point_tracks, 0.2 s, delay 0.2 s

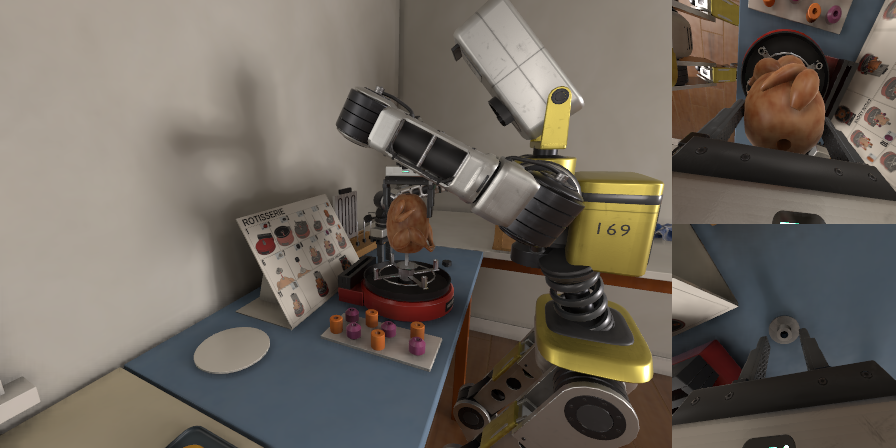R 172 123 1123, 4 97 24, 63 -21 75, 42. L 190 -33 841, 4 97 24, -87 -8 48, 102. Base. Camera 435, -3 -97 -24
0: (383.8, 224.8, 1.094)
1: (379.2, 260.3, 1.100)
2: (388.2, 255.3, 1.146)
10: (407.6, 164.3, 0.813)
11: (385.1, 209.0, 0.871)
12: (430.3, 211.9, 0.812)
base: (0.000, 0.000, 0.000)

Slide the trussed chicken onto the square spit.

0: (383.7, 230.2, 1.099)
1: (379.1, 265.5, 1.105)
2: (388.1, 260.2, 1.151)
10: (407.0, 180.0, 0.823)
11: (386.6, 223.3, 0.878)
12: (427.6, 226.8, 0.824)
